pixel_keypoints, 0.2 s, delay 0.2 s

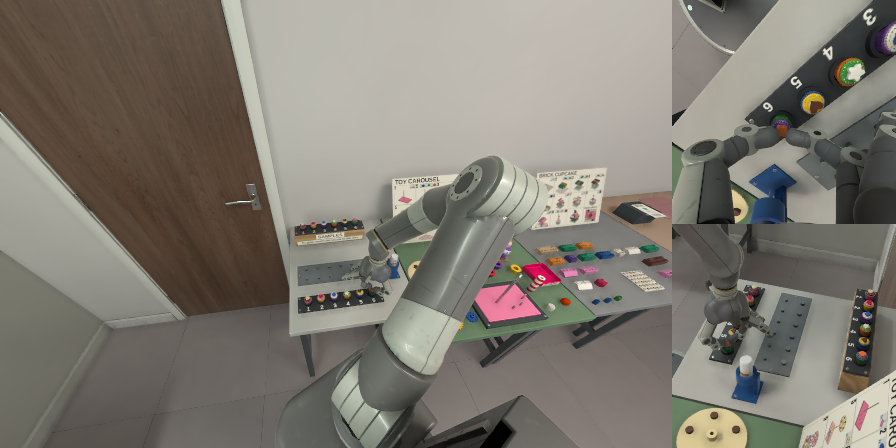R 145 259 898, 0 76 66, -80 -39 45, 7, tips 0 -18 158, 30 120 161, 0 12 160, -30 115 164. Camera 825, 0 -75 -66

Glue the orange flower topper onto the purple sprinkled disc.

R538567501539598498531591504t500498500i500500501m500502500r500500500
